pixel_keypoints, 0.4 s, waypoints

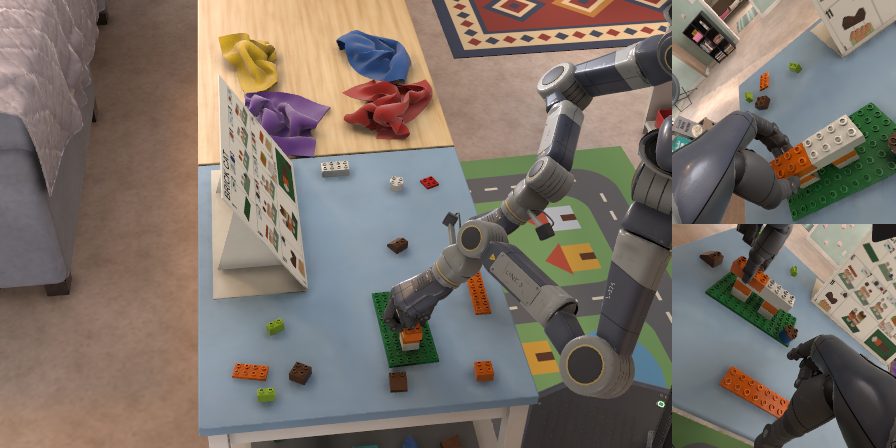R 287 88 1871, 1 74 67, -100 6 -5, 71, tips 15 -12 123, 15 105 124, 6 44 74, -10 40 66, -21 39 60. L 138 183 1762, 0 74 67, 99 -11 12, 25, tips 15 -26 124, 23 -66 125, 6 -66 124, -11 -42 56, -22 -41 51. Base. Camera 2138, -1 -75 -66

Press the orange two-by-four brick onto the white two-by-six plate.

R647499502663564501621569502t500502501i500498500m500500501r500500500l500500500 L576582504580647503565650504t504468488i498517495m499515494r500500500l500500500 B500500500
